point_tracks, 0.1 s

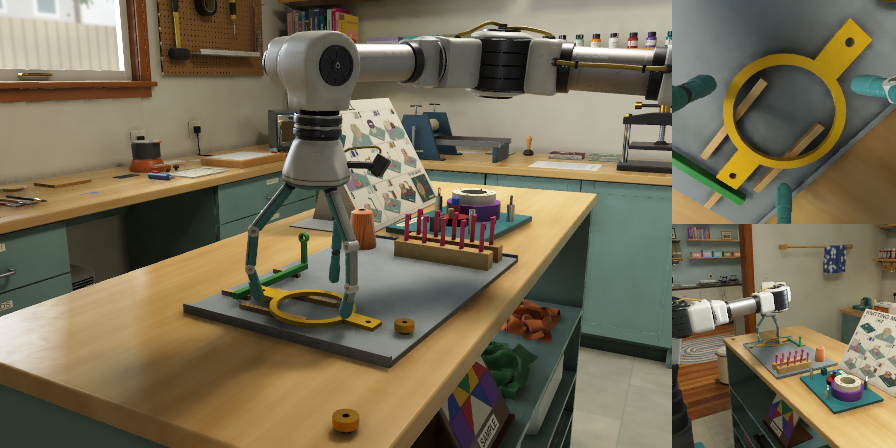R -31 89 813, -4 97 26, -40 22 -89, 127, tips 0 -70 200, 60 35 200, -61 35 199. Camera 311, -1 -97 -23
0: (314.4, 201.8, 0.782)
1: (333.8, 274.0, 0.878)
2: (285.5, 309.6, 0.747)
3: (0.000, -0.070, 0.200)
4: (0.060, 0.035, 0.200)
5: (-0.061, 0.035, 0.199)

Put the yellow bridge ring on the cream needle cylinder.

0: (314.4, 214.2, 0.786)
1: (333.8, 284.5, 0.882)
2: (285.7, 322.0, 0.751)
3: (0.000, -0.070, 0.199)
